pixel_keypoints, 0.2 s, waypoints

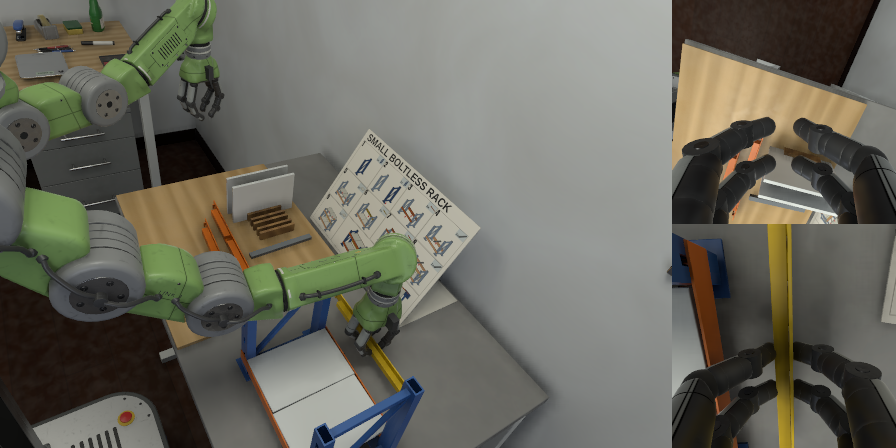R 69 246 976, -12 74 66, 86 -25 45, 8, tips 18 -12 146, 18 12 146, -18 12 146, -18 -12 146. L -348 -294 1215, -13 75 65, 67 -42 61, 14, tips 18 15 147, 18 -15 147, -18 -15 147, -18 15 146. Base. Camera 872, 13 -74 -65

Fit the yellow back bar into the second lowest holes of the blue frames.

R545623446529682452537676449t500523488i500467480m500467480r500533480 L363264500371329498362332502i500500500m500500500r500500500 B500500500
